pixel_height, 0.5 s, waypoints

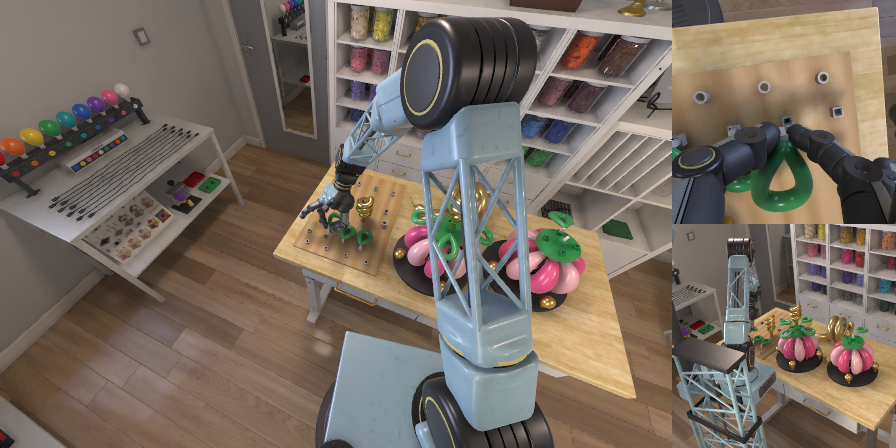R -24 753 567, -25 95 -18, -82 -11 57, 4, tips 0 -15 176, 30 101 173, 0 12 178, -30 102 173. Base. Camera 847, 0 80 61, 100 0 0

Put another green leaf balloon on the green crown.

R349212204500576500496t500510496i500494503m500485493r500493504 B500500501
